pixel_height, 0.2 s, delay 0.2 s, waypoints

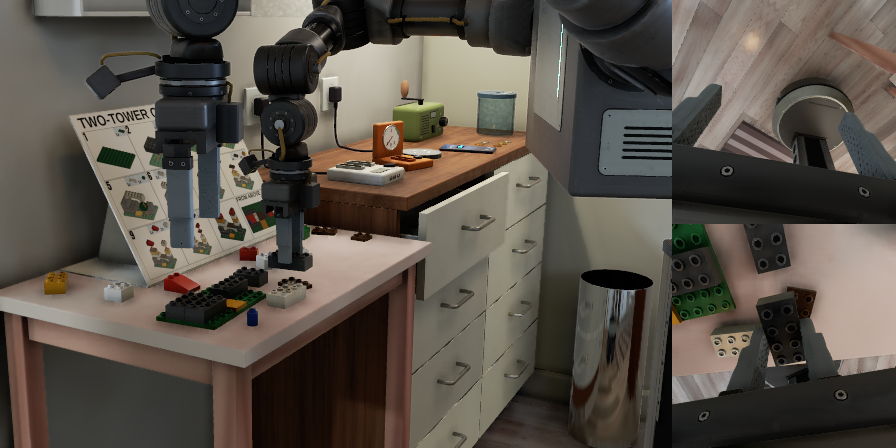R -67 379 1363, 1 100 0, 38 0 93, 30. L -133 203 845, 0 100 0, 7 0 100, 110. Base. Camera 441, 0 24 97, 100 -1 0

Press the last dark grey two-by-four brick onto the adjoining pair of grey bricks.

R236263068500498501470 L196218238 B500500501
